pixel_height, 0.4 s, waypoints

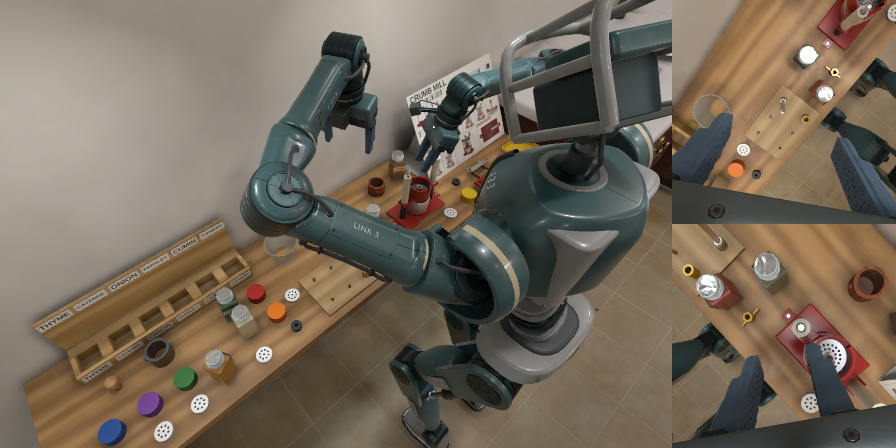R 200 662 776, -34 94 -6, -16 0 99, 37. L 6 505 669, 2 99 16, 90 5 -43, 84. Base. Camera 905, -3 76 65, 100 4 0

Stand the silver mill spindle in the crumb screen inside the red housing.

R378189223 L288170401511465495500 B500500500
